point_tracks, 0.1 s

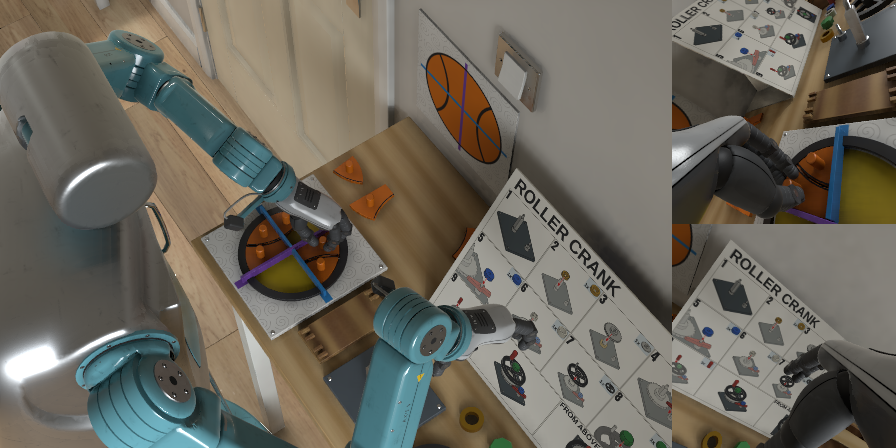R 186 167 1458, 4 52 86, 93 -34 16, 96, tips 15 -12 123, 21 106 124, 4 106 125. L -23 27 1785, 7 50 86, -98 -13 16, 9, tips 16 -35 125, 21 -58 126, 4 -60 125. Camera 1576, -4 -52 -86
0: (484.5, 310.0, 1.355)
1: (437.5, 367.7, 1.449)
2: (518.2, 335.5, 1.467)
3: (0.015, -0.012, 0.123)
4: (0.021, 0.106, 0.124)
5: (0.004, 0.106, 0.125)
10: (313.5, 200.6, 1.681)
11: (311.3, 238.6, 1.787)
12: (329.4, 241.1, 1.782)
13: (0.016, -0.035, 0.125)
14: (0.021, -0.058, 0.126)
15: (0.004, -0.060, 0.125)

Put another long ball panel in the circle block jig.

10: (315.0, 196.2, 1.672)
11: (311.0, 234.6, 1.778)
12: (332.4, 237.5, 1.773)
13: (0.016, -0.032, 0.125)
14: (0.021, -0.061, 0.126)
15: (0.004, -0.062, 0.125)
